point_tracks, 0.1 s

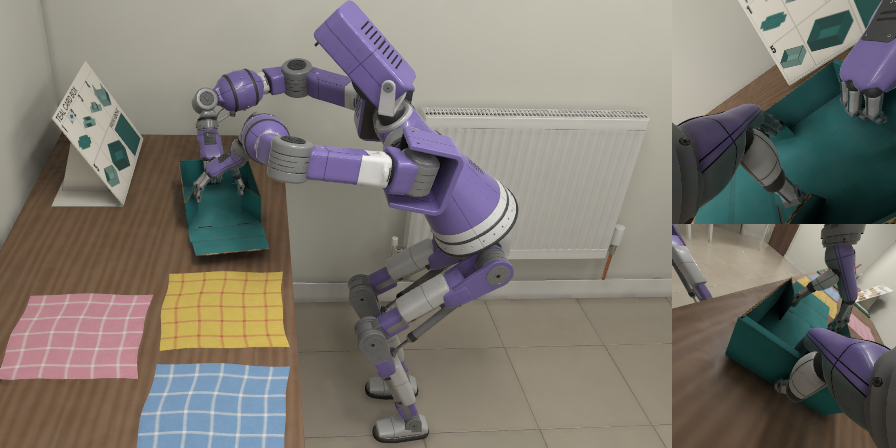R -350 -137 2087, -6 83 55, 25 55 -80, 4, tips 15 39 123, 20 57 124, 4 57 124, -12 58 122. L -313 -82 1934, -5 84 54, 97 -8 22, 96, tips 16 7 123, 21 -106 124, 4 -106 125, -13 -107 122. Base. Camera 1051, 6 -84 -54
0: (214.2, 139.4, 2.021)
1: (215.2, 174.2, 2.096)
2: (216.1, 178.2, 2.078)
3: (0.015, 0.039, 0.123)
4: (0.020, 0.057, 0.124)
5: (0.004, 0.057, 0.124)
6: (-0.012, 0.058, 0.122)
10: (218.2, 153.4, 1.869)
11: (241.1, 191.4, 1.947)
12: (198.1, 194.5, 1.921)
13: (0.016, 0.007, 0.123)
14: (0.021, -0.106, 0.124)
15: (0.004, -0.106, 0.125)
16: (-0.013, -0.107, 0.122)
base: (0.000, 0.000, 0.000)

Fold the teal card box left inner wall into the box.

0: (214.1, 140.3, 2.022)
1: (215.3, 175.3, 2.097)
2: (216.1, 178.7, 2.081)
3: (0.015, 0.065, 0.111)
4: (0.020, 0.041, 0.118)
5: (0.005, 0.048, 0.119)
6: (-0.012, 0.055, 0.120)
10: (218.1, 153.5, 1.869)
11: (241.0, 191.4, 1.947)
12: (198.0, 194.6, 1.921)
13: (0.015, 0.008, 0.123)
14: (0.021, -0.102, 0.125)
